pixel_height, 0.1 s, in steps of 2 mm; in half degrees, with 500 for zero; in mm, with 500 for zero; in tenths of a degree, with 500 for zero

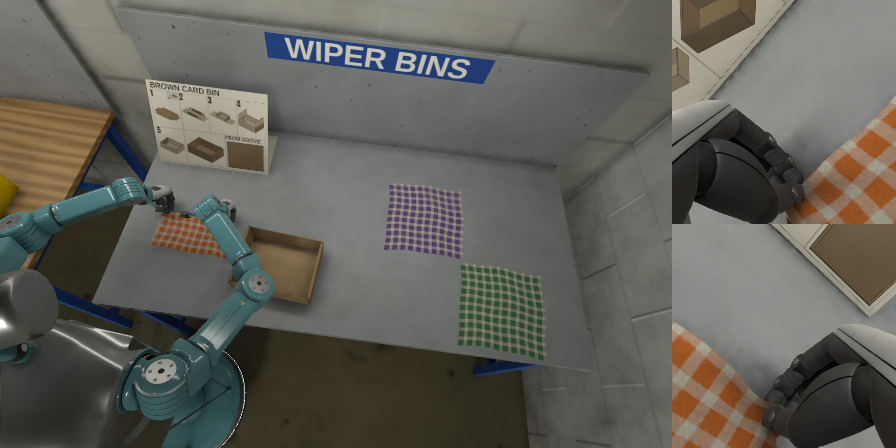R -330 1135 558, -5 97 -22, 20 23 95, 0, tips 16 42 123, 22 56 125, 4 53 123. L -544 1135 605, -5 98 -21, -21 -22 -95, 0, tips 15 -43 123, 21 -55 125, 4 -55 124. Base. Camera 1978, 4 90 44, 100 -5 0

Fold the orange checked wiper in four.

R227222421t500506498i499494498m500501501 L167209421500500500501t500506502i500498500m500497501
